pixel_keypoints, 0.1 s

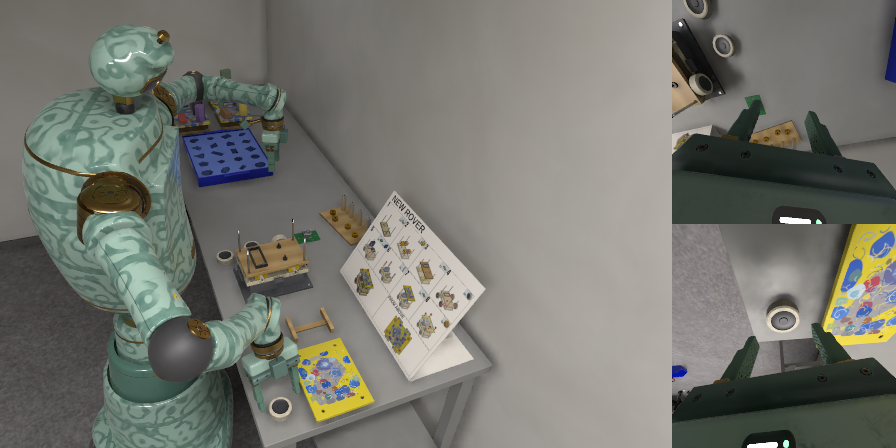R -124 376 1078, 13 92 36, 82 -30 48, 74. L -196 -194 1561, -4 82 58, 8 -57 82, 62. Base. Camera 1008, 6 -80 -59

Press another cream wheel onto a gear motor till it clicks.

R433687500 L437354500441397500435415501 B500500500
